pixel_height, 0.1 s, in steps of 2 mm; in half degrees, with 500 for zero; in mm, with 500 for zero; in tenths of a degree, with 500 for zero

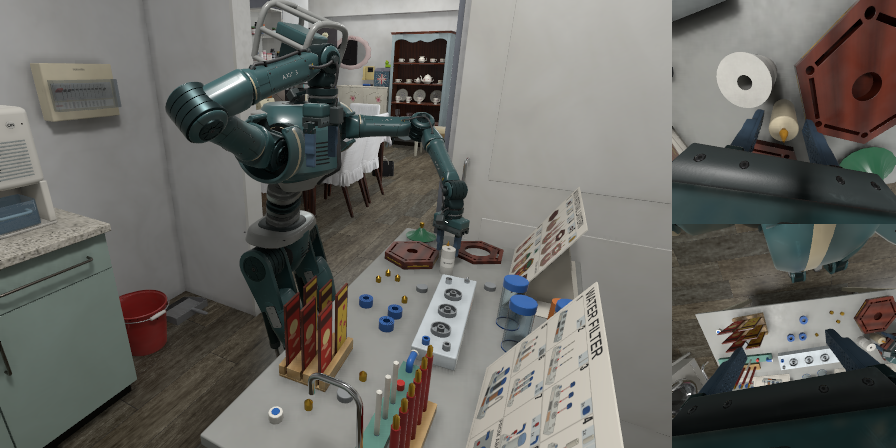R -30 193 911, -1 100 0, 38 0 93, 110. L 381 565 1197, 0 100 0, -59 0 81, 55. Base. Camera 1436, 0 37 93, 100 -1 0

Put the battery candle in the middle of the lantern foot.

R321156621 L446249436500500500460 B500500500
